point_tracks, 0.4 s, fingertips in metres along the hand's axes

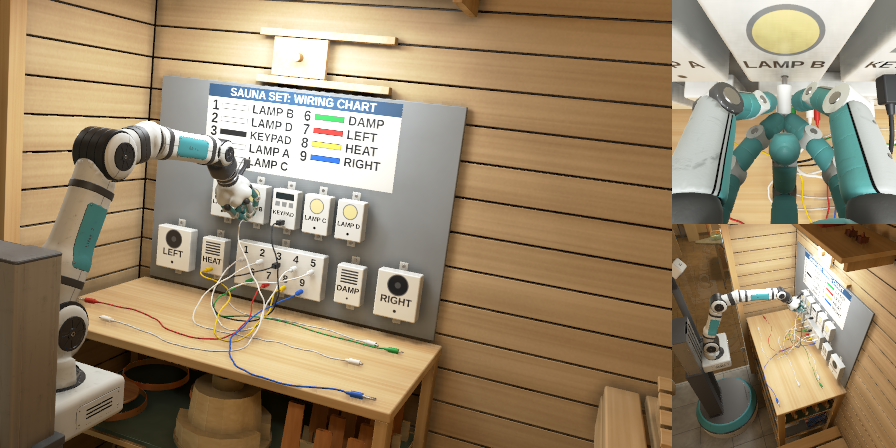R -263 -21 1906, 16 65 74, 26 70 -67, 18, tips 0 -24 147, 24 -8 147, 5 4 144, 13 -17 93, -5 -4 145. Base. Camera 609, 11 -98 -17
0: (230.5, 186.3, 1.817)
1: (241.2, 210.9, 1.918)
2: (243.5, 220.1, 1.893)
3 thumb: (0.000, -0.024, 0.147)
4 index: (0.024, -0.008, 0.147)
5 middle: (0.005, 0.004, 0.144)
6 ring: (0.013, -0.017, 0.093)
7 little: (-0.005, -0.004, 0.145)
base: (0.000, 0.000, 0.000)

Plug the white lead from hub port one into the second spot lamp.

0: (231.5, 185.4, 1.820)
1: (242.2, 210.1, 1.922)
2: (244.4, 219.1, 1.897)
3 thumb: (0.000, -0.025, 0.147)
5 middle: (-0.002, -0.004, 0.138)
6 ring: (0.013, -0.017, 0.094)
7 little: (0.003, 0.001, 0.139)
